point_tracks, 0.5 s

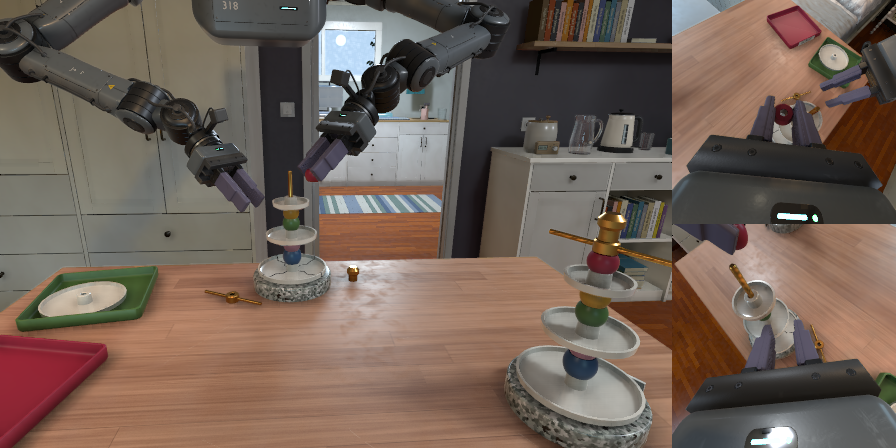R -159 -44 747, 65 73 -18, -51 25 -82, 29. L -40 -94 702, -59 76 -27, -64 -24 73, 27. Base. Camera 1186, 1 -95 -30
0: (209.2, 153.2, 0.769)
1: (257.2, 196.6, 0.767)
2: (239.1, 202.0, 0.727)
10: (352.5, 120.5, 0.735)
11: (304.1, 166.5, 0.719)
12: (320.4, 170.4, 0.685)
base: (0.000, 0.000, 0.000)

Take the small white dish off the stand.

0: (238.1, 132.3, 0.770)
1: (286.1, 175.4, 0.769)
2: (269.7, 179.7, 0.729)
10: (372.0, 184.0, 0.746)
11: (327.4, 231.6, 0.725)
12: (338.8, 236.3, 0.702)
